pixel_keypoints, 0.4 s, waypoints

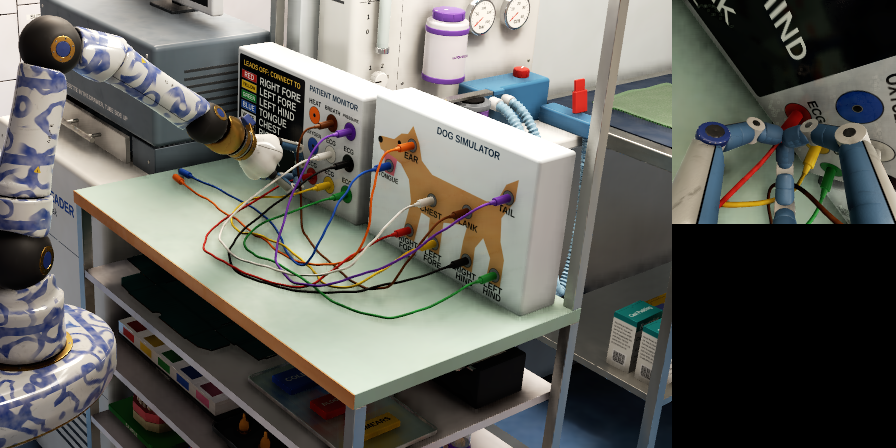R -73 -88 2147, 62 36 69, 77 -13 -62, 2, tips 0 -9 133, 5 3 131, -9 6 134. Base. Camera 842, 5 -91 -40

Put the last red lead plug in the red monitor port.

R420393500453433503470428497t500491500i511506502m492503499 B500500500
